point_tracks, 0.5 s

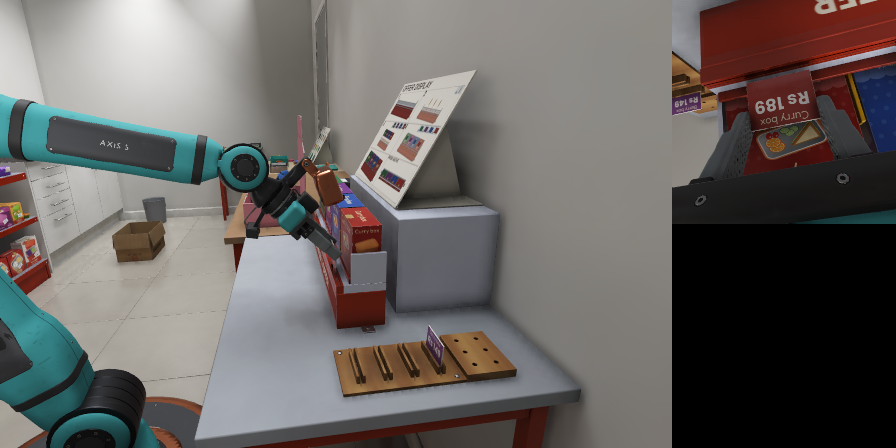R -9 44 738, 71 64 30, -14 -29 95, 59. Camera 399, -2 -96 -29
0: (285.0, 205.8, 0.702)
1: (333.5, 252.8, 0.701)
2: (328.1, 238.8, 0.775)

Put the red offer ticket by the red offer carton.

0: (284.9, 208.7, 0.704)
1: (333.4, 254.7, 0.705)
2: (328.5, 241.6, 0.775)
